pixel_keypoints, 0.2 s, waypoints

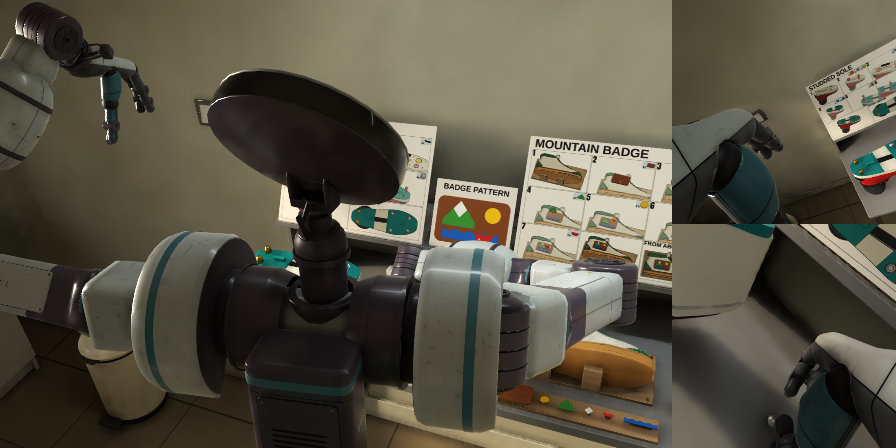R 170 217 1758, 11 82 56, -6 -56 83, 13, tips 24 35 133, 26 82 135, 9 55 93. L -421 -213 1353, 10 82 56, -24 56 -79, 119, tips 21 14 152, 30 -130 154, 6 -130 154. Base. Camera 1216, -10 -82 -56

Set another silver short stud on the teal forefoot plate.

R562573504566630506565620502t500500500m500500500 L277259500277366500310322500 B500500500
